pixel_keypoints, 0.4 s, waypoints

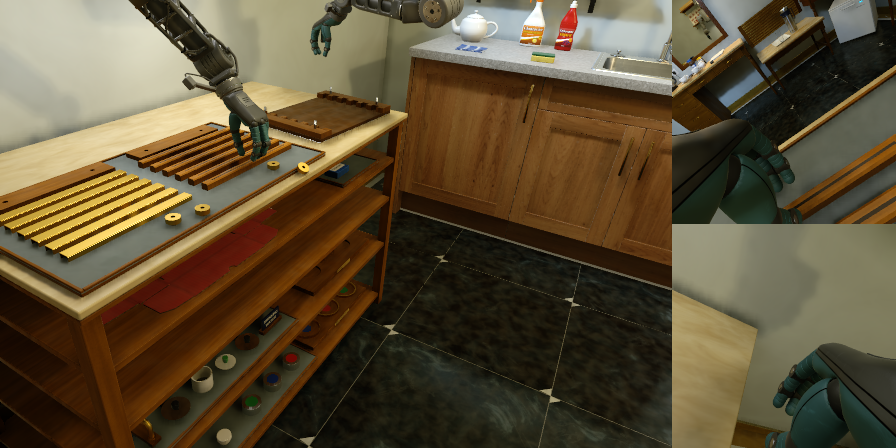R -53 -618 1710, -5 86 50, -67 -40 62, 26, tips 15 27 124, 24 67 125, 6 67 125, -10 40 66. L -207 -169 1127, -4 87 49, -86 -28 42, 26, tips 15 -26 124, 23 -67 126, 6 -67 125, -10 -40 66. Base. Camera 1295, 5 -87 -50

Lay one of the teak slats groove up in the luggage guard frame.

R486188500490244498479241502i500500500m500499500r500500499 L411333513407404511419409513t500500501i500500500m500500501r500500500 B500500500
